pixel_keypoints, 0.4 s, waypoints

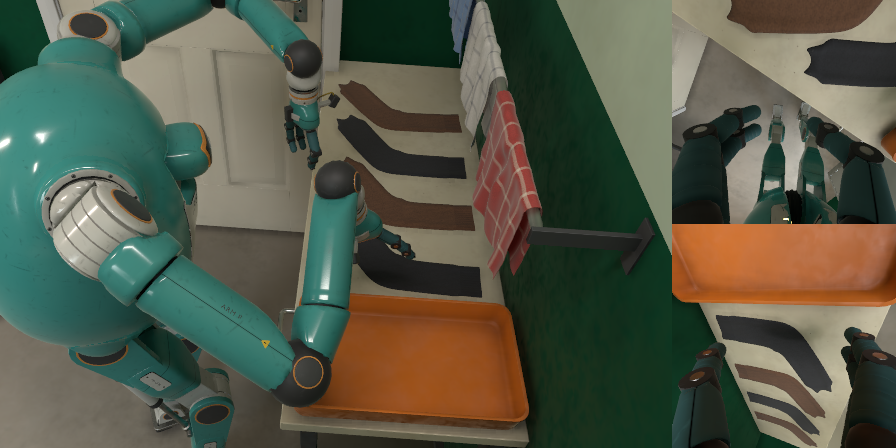R 66 65 1100, 27 56 78, -96 13 24, 126, tips 0 -75 146, 12 74 147, -12 74 147. L -70 -156 1280, -3 69 72, 47 65 -60, 51, tips 0 35 146, 12 -33 147, -12 -33 147. Base. Camera 1760, 4 -69 -72

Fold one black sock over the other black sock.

R521499500573544501499557500t500500500i500500500m500500500 L469327500478411499462380502t500500500i500500500m500500500 B567455510
